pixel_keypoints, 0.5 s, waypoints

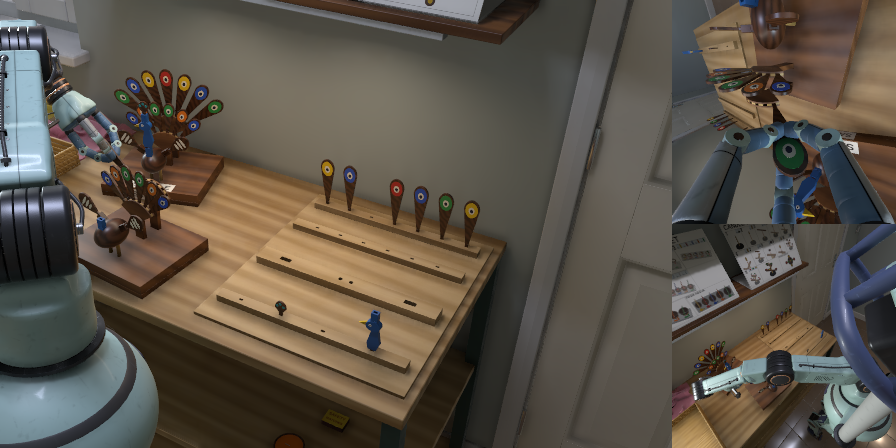R -481 -147 1523, 59 77 23, -32 -3 95, 0, tips 0 -7 145, 6 3 145, -10 6 146. Base. Camera 919, 3 -83 -56

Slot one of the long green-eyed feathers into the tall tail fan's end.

R241332501279399504279400500t500510494i486493490m515491491 B500500500
